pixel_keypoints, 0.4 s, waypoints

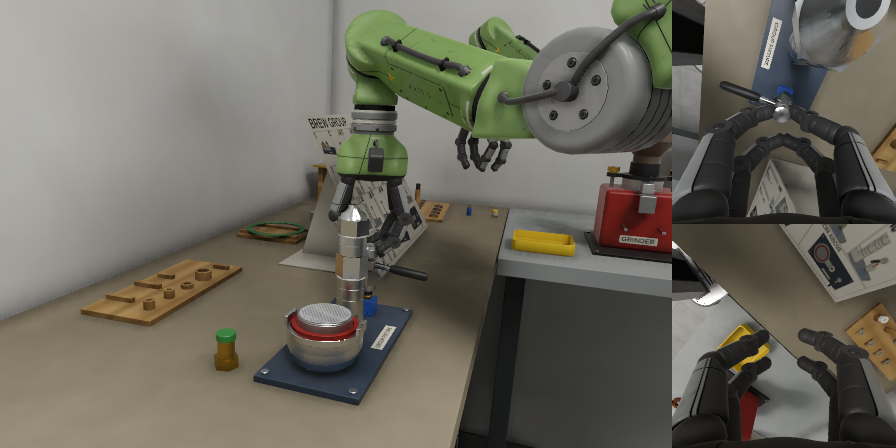R 313 -131 1137, -3 97 22, -47 -21 85, 31, tips 18 -23 146, 18 24 147, -18 24 147, -18 -24 147. L 44 26 716, -3 97 23, -100 -4 3, 13, tips 19 12 145, 18 -17 145, -18 -5 144, -18 4 144. Base. Camera 287, 3 -97 -22

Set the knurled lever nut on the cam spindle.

R648324499652411497633407502t500500500i500500500m500500500r500500500 L545395493535526502546530483t500459467i500556448m500551443r500450443 B500500500
